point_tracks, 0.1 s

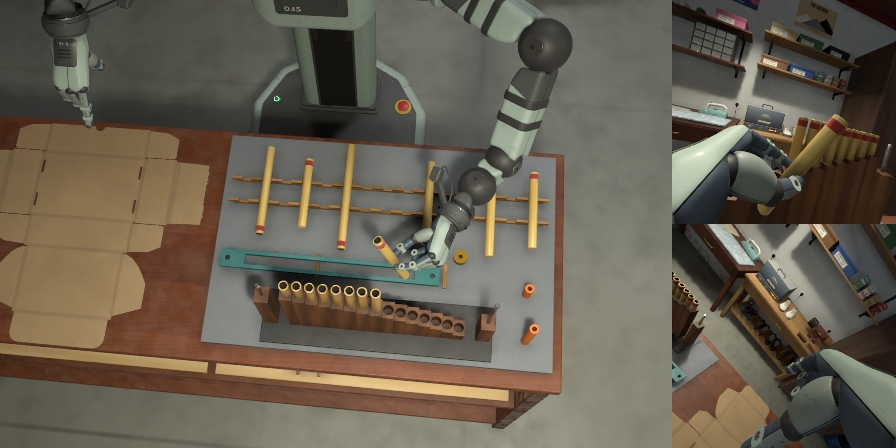R -373 -200 1291, 5 33 94, -10 94 -33, 60, tips 13 -11 103, 13 88 104, 5 37 63, -9 34 56. L 112 64 1525, -90 36 24, -15 -79 59, 5, tips 13 -28 104, 13 -54 105, 6 -38 52, -8 -36 47. Base. Camera 1664, -5 -33 -94
0: (65.4, 52.8, 1.178)
1: (97.8, 70.5, 1.304)
2: (87.9, 116.9, 1.278)
3: (0.013, -0.011, 0.103)
4: (0.013, 0.088, 0.104)
5: (0.005, 0.037, 0.063)
6: (-0.009, 0.034, 0.056)
10: (458.5, 235.0, 1.495)
11: (395.3, 252.7, 1.532)
12: (398.1, 263.9, 1.517)
13: (0.013, -0.028, 0.104)
14: (0.013, -0.054, 0.105)
15: (0.006, -0.038, 0.052)
16: (-0.008, -0.036, 0.047)
base: (0.000, 0.000, 0.000)

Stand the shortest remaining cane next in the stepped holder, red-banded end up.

0: (65.2, 52.8, 1.178)
1: (97.7, 70.6, 1.304)
2: (87.9, 116.8, 1.278)
3: (0.013, -0.010, 0.103)
4: (0.013, 0.089, 0.104)
5: (0.005, 0.037, 0.062)
10: (460.9, 240.5, 1.498)
11: (397.5, 263.6, 1.509)
12: (401.8, 272.9, 1.500)
13: (0.013, -0.037, 0.102)
14: (0.014, -0.045, 0.103)
16: (-0.008, -0.035, 0.047)
